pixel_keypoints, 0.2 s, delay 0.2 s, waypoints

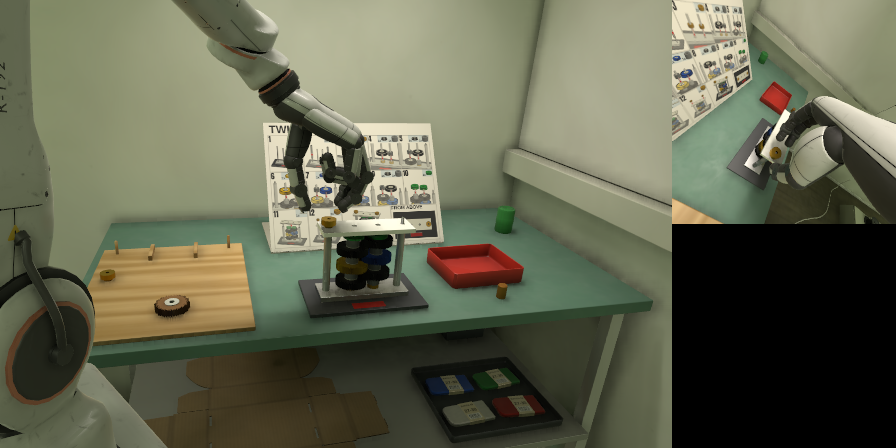R -21 -42 841, -4 93 36, 96 -7 28, 44, tips 21 34 177, 34 99 178, 9 99 178, -14 58 92, -31 57 83. Base. Camera 459, 5 -93 -36

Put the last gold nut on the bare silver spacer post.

R454354502439461494468455510t500501499i500500500m500500499r500499501l500499501 B501500500
